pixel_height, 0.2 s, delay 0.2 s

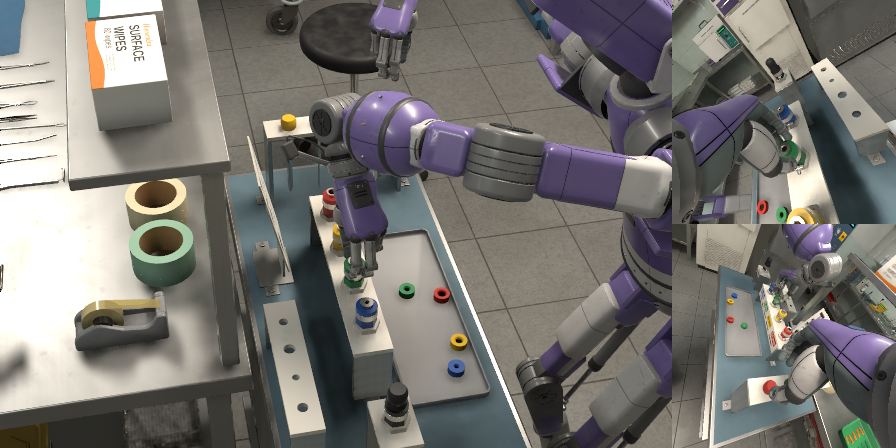R 112 995 1492, 0 100 0, -39 0 -92, 40, tips 15 19 125, 24 74 125, 6 75 125, -10 40 66. L 36 1104 1117, 0 100 0, -37 0 93, 26, tips 15 -26 125, 24 -66 126, 7 -67 125, -10 -43 55. Base. Camera 1268, 0 68 74, 100 -1 0

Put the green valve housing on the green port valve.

R395063273500500500501t500500499i500500500r500501500 L353262159500500500485t501489498i499506499m500505498r500501500
